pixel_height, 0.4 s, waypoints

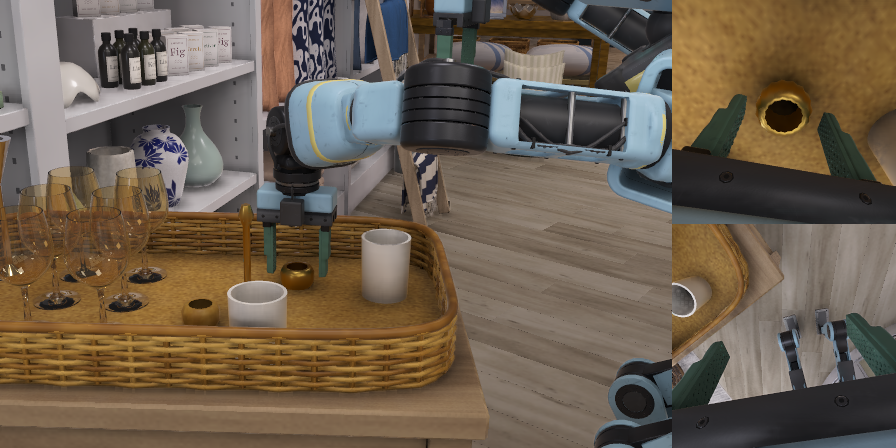R 191 173 1270, 0 100 0, 43 0 90, 110. L -53 443 1115, 0 100 -1, 99 0 -17, 68. Camera 483, 0 32 95, 100 -1 0

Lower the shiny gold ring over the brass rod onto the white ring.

R455071310 L296257053553493493500
